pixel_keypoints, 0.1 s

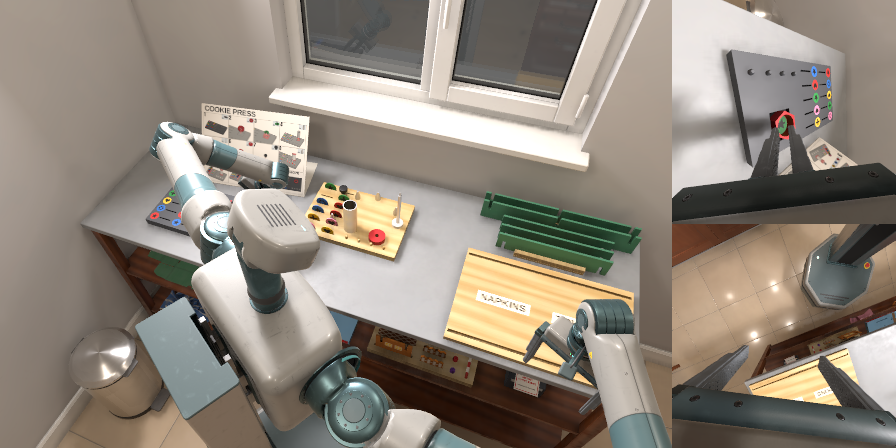R 459 327 1001, 4 64 77, -60 -60 53, 128. L -348 -77 1717, -63 30 72, -71 -61 -36, 17. Base. Camera 1330, -4 -64 -77

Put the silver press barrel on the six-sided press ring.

R737696501 L430438493407462485419470490 B500500500
